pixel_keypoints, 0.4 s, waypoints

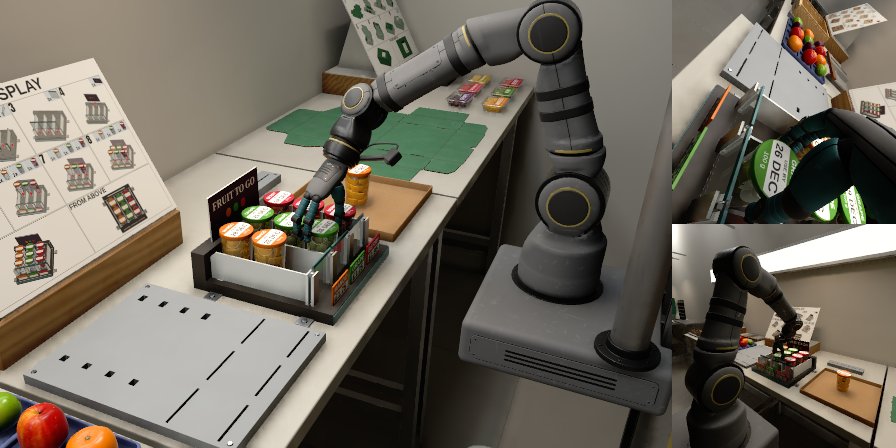R -24 8 1113, -4 89 45, -69 30 -66, 65, tips 13 0 104, 18 78 105, 3 78 105. Base. Camera 1401, 2 -89 -45

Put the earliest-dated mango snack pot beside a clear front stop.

R497352539512439537476459537t500500500i500500500m500500500
